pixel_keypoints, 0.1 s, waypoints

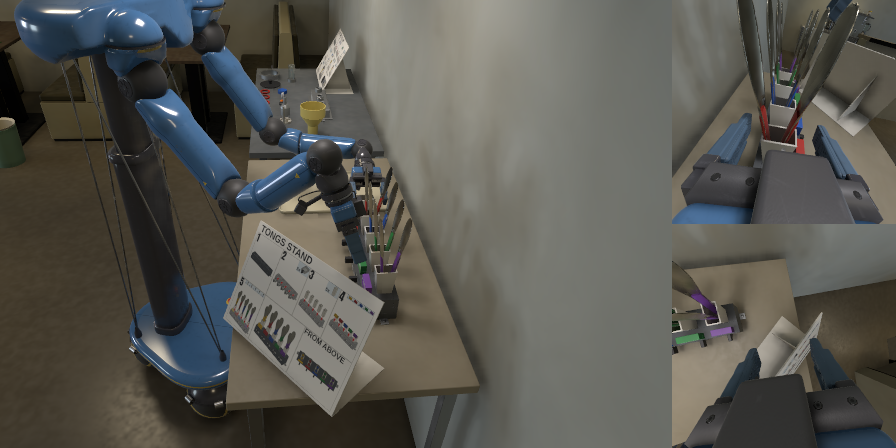R 48 58 1060, 32 88 36, 7 36 -93, 71. L 107 -78 1500, 8 80 -60, -99 0 -13, 88. Base. Camera 992, 4 -81 -58

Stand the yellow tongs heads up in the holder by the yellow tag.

R503466499518524500522549500 L526410517514450518546450517 B500499500
